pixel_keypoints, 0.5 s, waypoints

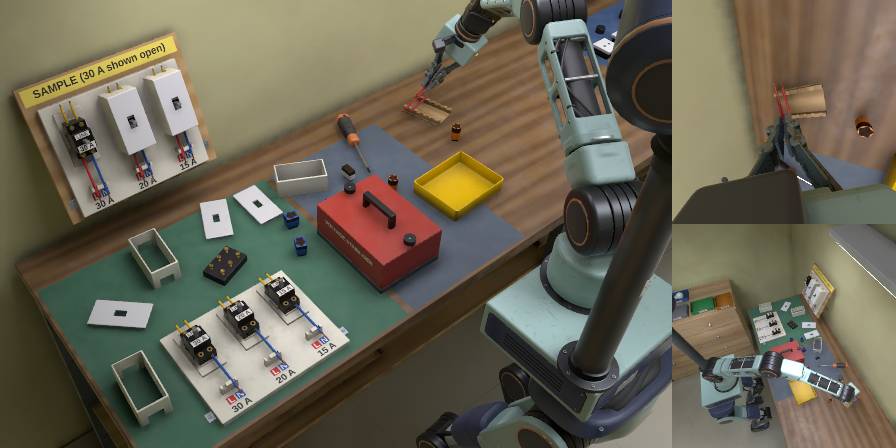R 230 -346 1777, -34 45 82, 72 69 -7, 3. Base. Camera 1920, 1 -70 -71

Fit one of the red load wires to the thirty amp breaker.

R612232461585279463590286464
